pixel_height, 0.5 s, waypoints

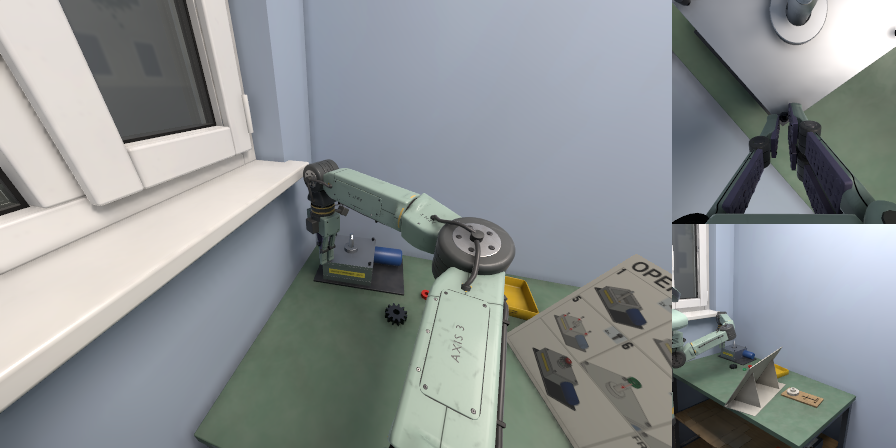R -34 434 544, 0 100 -1, 63 -1 -77, 9. Base. Camera 535, 0 51 86, 100 0 0

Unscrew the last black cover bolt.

R326254102500362500498 B500500500
